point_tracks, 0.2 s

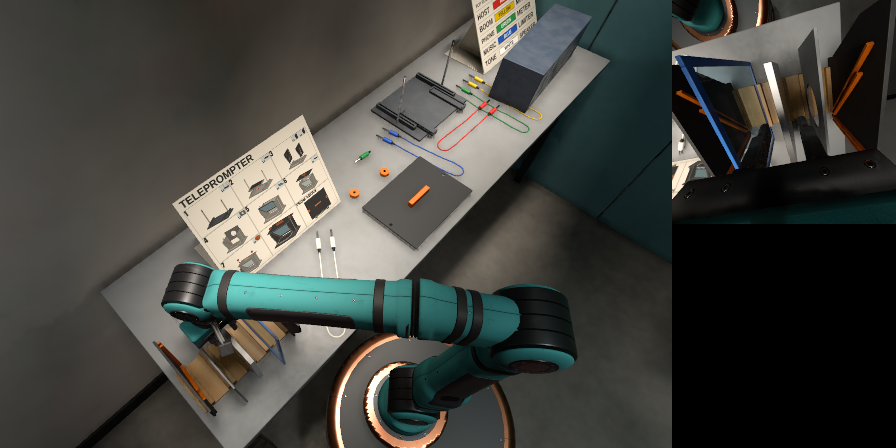R -243 234 893, 0 53 85, -69 61 -38, 37. Base. Camera 1058, 0 -54 -84
0: (207.9, 312.1, 0.792)
1: (233.0, 322.2, 0.904)
2: (211.9, 341.1, 0.882)
base: (0.000, 0.000, 0.000)

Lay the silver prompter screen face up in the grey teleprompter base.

0: (208.7, 312.8, 0.795)
1: (233.6, 322.7, 0.908)
2: (212.6, 341.6, 0.886)
